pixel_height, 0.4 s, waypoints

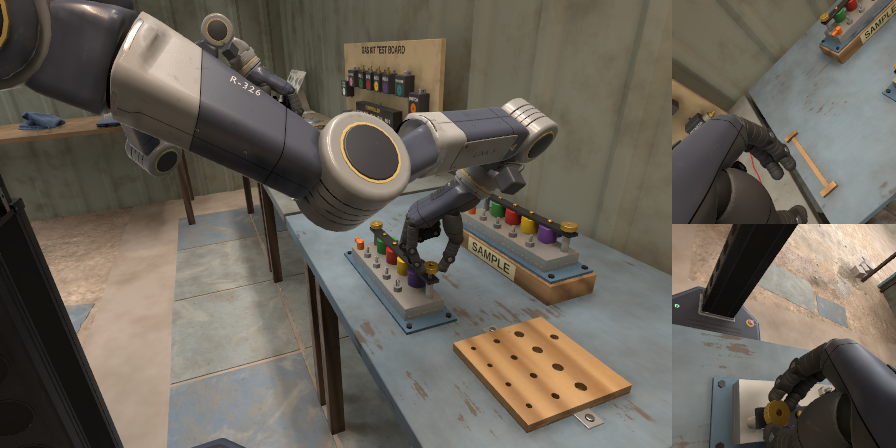R 134 330 562, 0 100 0, -98 0 20, 17, tips 15 29 124, 24 61 126, 6 61 125, -10 43 56, -22 42 51. L -138 171 962, 0 100 0, -99 0 -16, 32, tips 15 -23 124, 23 -71 126, 6 -70 125, -10 -41 66, -21 -39 59. Base. Camera 425, -2 41 91, 100 5 0

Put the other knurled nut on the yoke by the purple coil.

R430266089500504500485t501514497i499490497m500495499r499499500l500500500 L281125254500500500499t500500500i500499500m500499500r500500500l500500500 B500500500
